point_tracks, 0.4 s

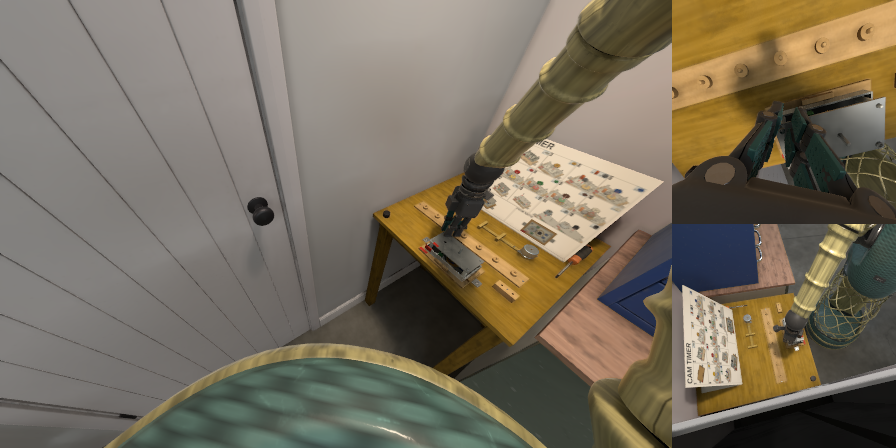R 381 17 736, 2 70 71, -2 71 -70, 15. Camera 1413, 0 -70 -72
0: (465.4, 199.7, 0.651)
1: (449.1, 224.3, 0.748)
2: (452.8, 232.1, 0.724)

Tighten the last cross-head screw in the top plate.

0: (462.5, 197.9, 0.657)
1: (443.1, 223.6, 0.751)
2: (453.7, 228.2, 0.736)
